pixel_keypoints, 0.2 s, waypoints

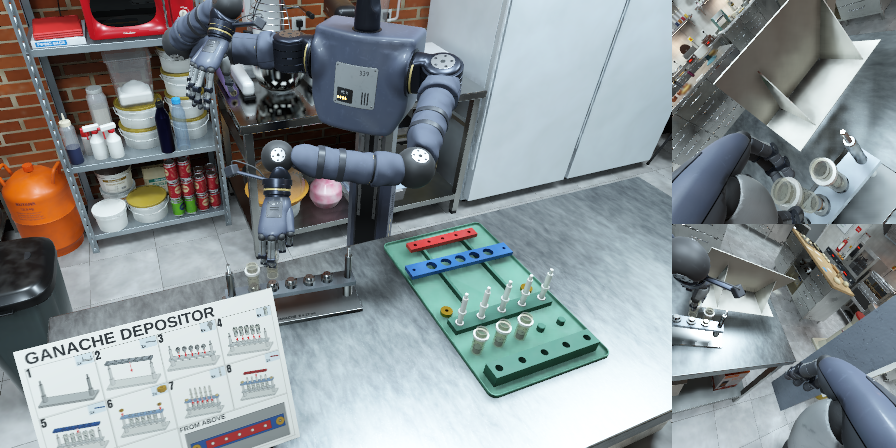R -299 -323 1262, -2 80 60, -40 55 -74, 96, tips 15 -12 123, 21 106 124, 4 106 125, -13 107 122, -28 104 102. L -147 72 1123, -2 80 60, 1 -60 80, 28, tips 15 -24 124, 24 -67 125, 6 -68 125, -10 -43 56, -22 -42 51. Base. Camera 914, 2 -80 -60

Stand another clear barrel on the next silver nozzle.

R376237500t500500500r500500500 L431482500435539494433552505t500490498i500504499m500505498r500500500l501500500 B500500500
